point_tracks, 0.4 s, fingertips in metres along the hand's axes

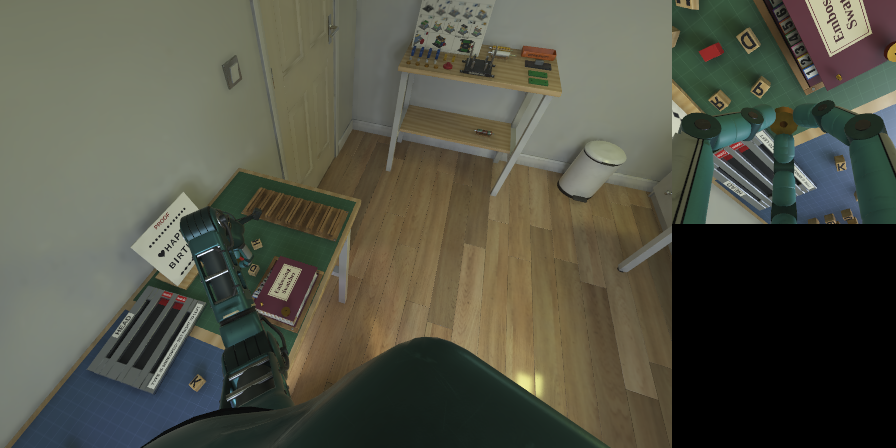R -260 95 803, 0 62 78, 17 77 -61, 18, tips 0 -17 152, 15 9 152, -15 9 152. Base. Head -52 52. Camera 870, 0 -62 -78
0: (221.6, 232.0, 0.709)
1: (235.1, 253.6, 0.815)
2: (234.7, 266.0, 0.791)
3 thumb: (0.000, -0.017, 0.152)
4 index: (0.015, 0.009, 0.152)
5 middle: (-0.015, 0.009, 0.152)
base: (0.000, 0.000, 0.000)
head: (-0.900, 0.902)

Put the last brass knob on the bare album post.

0: (220.6, 231.6, 0.712)
1: (234.2, 255.6, 0.813)
2: (234.0, 263.1, 0.799)
3 thumb: (0.000, -0.005, 0.146)
4 index: (0.001, 0.000, 0.144)
5 middle: (0.000, -0.001, 0.143)
base: (-0.044, 0.000, 0.004)
